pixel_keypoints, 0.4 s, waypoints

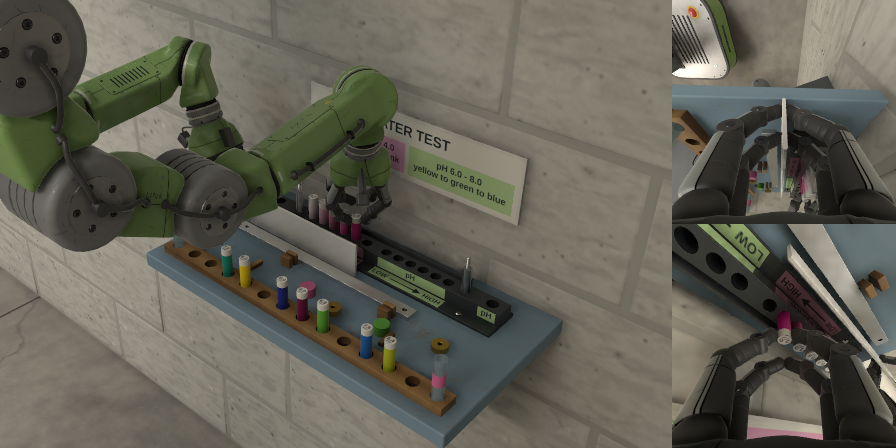R 33 -25 1330, -3 59 81, -100 3 -5, 12, tips 19 -13 147, 18 15 147, -18 7 143, -18 -7 143. L -178 -38 1439, 28 91 30, 66 -40 63, 0, tips 18 6 146, 18 -8 146, -18 -7 146, -18 6 146. Base. Camera 770, 1 -84 -54

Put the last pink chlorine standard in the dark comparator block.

R522392488530465489506466489t500495500i500504500m500506501r500495501 L377370500403463500394470500t500482491i500526485m500527483r500472482 B500500500
